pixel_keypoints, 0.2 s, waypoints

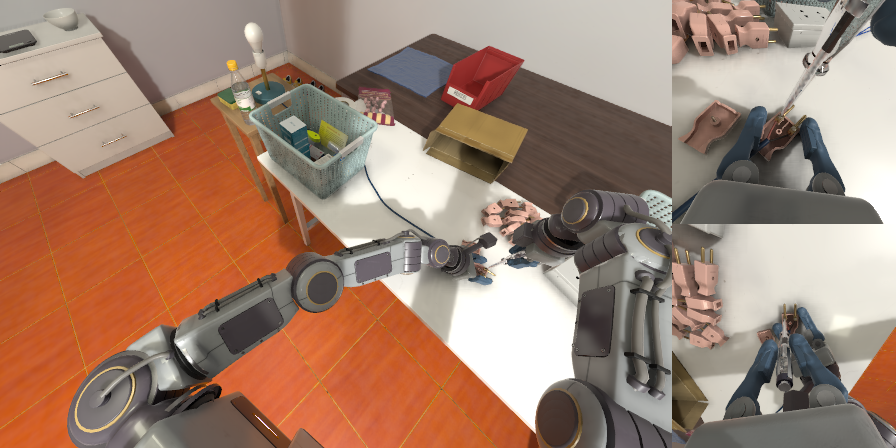R 380 69 469, 7 46 88, -44 81 -39, 12. L 365 115 561, 88 30 37, -9 86 -50, 38. Base. Camera 559, 0 -50 -87

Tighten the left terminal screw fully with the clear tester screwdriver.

R728511499677539498681552506 L611550500646582504641554498 B500500500
